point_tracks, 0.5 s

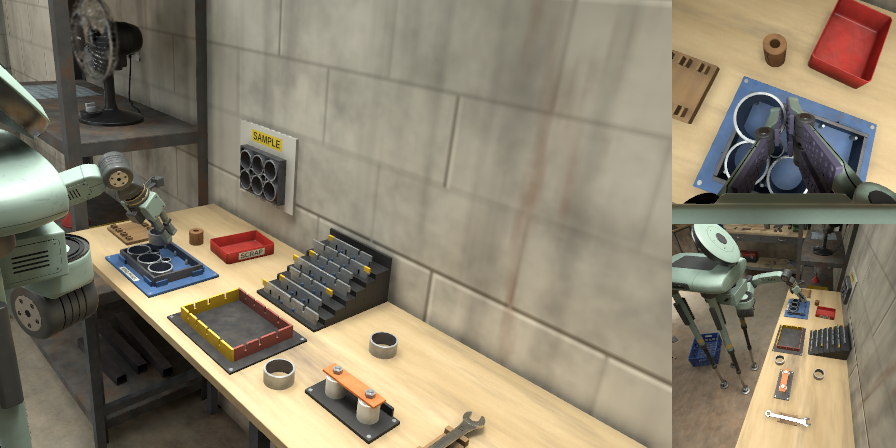R -449 22 1516, 25 60 76, 88 18 -43, 5. Camera 697, 7 -93 -37
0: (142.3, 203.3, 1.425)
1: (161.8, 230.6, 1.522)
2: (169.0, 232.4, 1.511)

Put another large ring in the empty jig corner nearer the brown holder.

0: (142.2, 206.0, 1.427)
1: (162.2, 233.3, 1.523)
2: (167.9, 234.8, 1.515)
